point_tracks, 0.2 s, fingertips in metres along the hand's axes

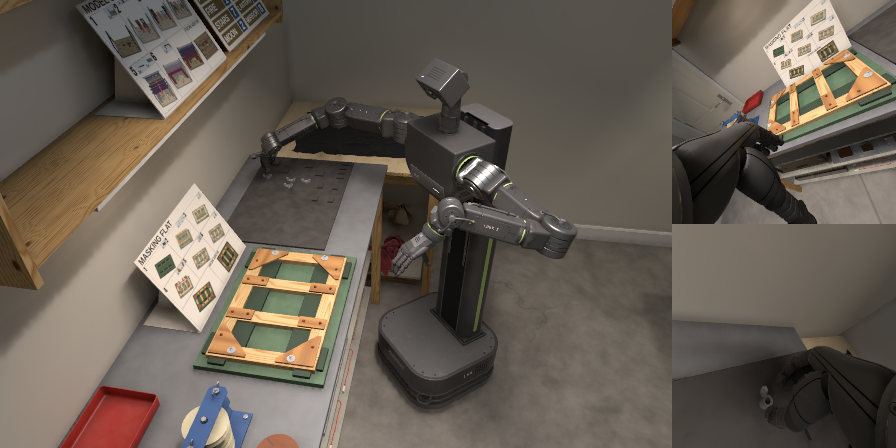R -297 -231 2314, 3 80 60, -35 -55 75, 28, tips 13 19 105, 20 60 105, 5 59 105, -8 34 55, -18 33 50. L 212 119 1525, 3 80 60, 97 -16 16, 81, tips 13 10 103, 18 -89 104, 3 -90 105, -11 -90 102, -24 -88 86. Base. Camera 1243, -3 -80 -60
0: (262.6, 144.5, 2.242)
1: (267.2, 171.9, 2.296)
2: (264.3, 166.6, 2.332)
3 thumb: (0.013, 0.019, 0.105)
4 index: (0.020, 0.060, 0.105)
5 middle: (0.005, 0.059, 0.105)
6 ring: (-0.008, 0.034, 0.055)
7 little: (-0.018, 0.033, 0.050)
10: (412.2, 231.6, 1.454)
11: (426.8, 262.0, 1.534)
12: (393.0, 268.3, 1.517)
13 thumb: (0.013, 0.010, 0.103)
14 index: (0.018, -0.089, 0.104)
15 middle: (0.003, -0.090, 0.105)
16 ring: (-0.011, -0.090, 0.102)
17 little: (-0.024, -0.088, 0.086)
base: (0.000, 0.000, 0.000)

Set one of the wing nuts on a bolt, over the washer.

0: (263.2, 149.1, 2.255)
1: (267.6, 176.4, 2.309)
2: (265.0, 171.0, 2.345)
7 little: (-0.018, 0.033, 0.049)
10: (412.1, 231.6, 1.454)
11: (426.7, 262.1, 1.534)
12: (392.9, 268.3, 1.517)
